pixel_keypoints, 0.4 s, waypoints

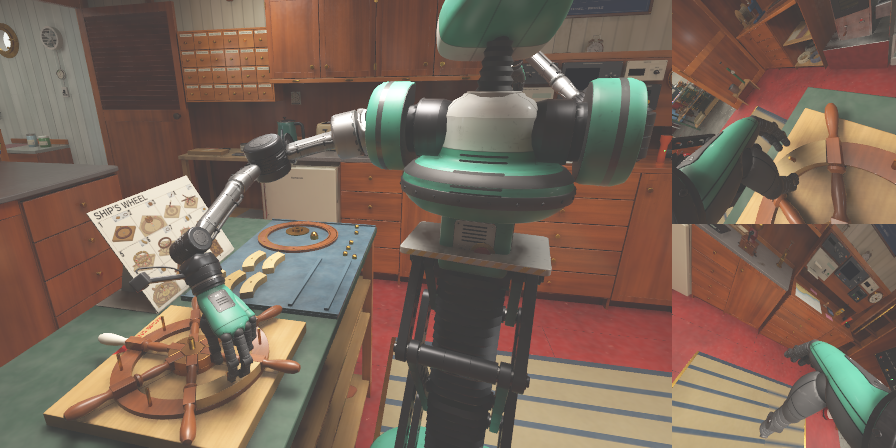R 550 -389 1313, 2 94 34, 43 -31 85, 96, tips 15 -12 123, 21 106 124, 4 106 125, -13 107 122, -28 104 102. L -193 250 704, 2 94 33, -73 -22 65, 42, tips 15 -18 124, 24 -75 125, 6 -75 125, -10 -40 66, -21 -40 58. Base. Camera 558, -2 -94 -34

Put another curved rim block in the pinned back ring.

R669265501 L392560595389635588410654592t500500500i500500500m500500500r500500500l500501501
